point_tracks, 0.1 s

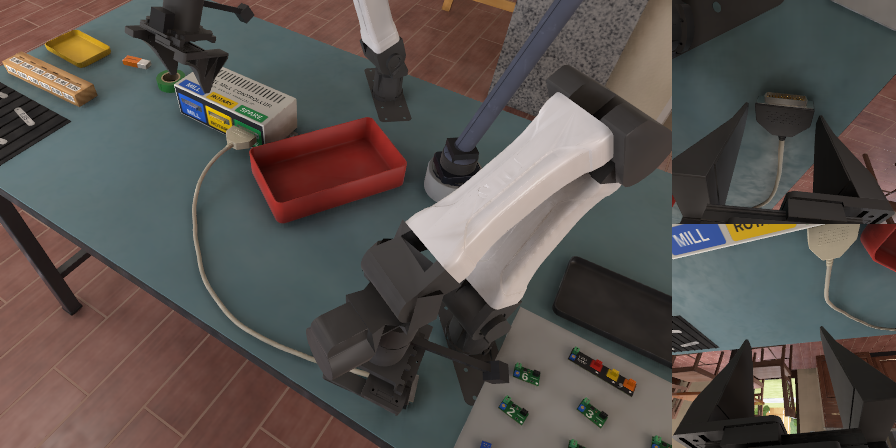R -247 -249 857, -31 80 51, 83 49 -27, 73. L 88 211 673, -9 56 82, -43 72 -54, 72. Camera 665, 3 -65 -76
0: (202.1, 4.1, 0.795)
1: (169.6, 65.3, 0.870)
2: (210.8, 87.9, 0.845)
10: (421.3, 349.5, 0.574)
11: (388.0, 413.5, 0.648)
12: (412.7, 351.7, 0.698)

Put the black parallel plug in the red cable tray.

0: (202.2, 4.2, 0.795)
1: (169.7, 65.3, 0.870)
2: (210.9, 87.9, 0.845)
10: (420.5, 350.2, 0.577)
11: (387.6, 414.1, 0.650)
12: (412.2, 352.5, 0.700)
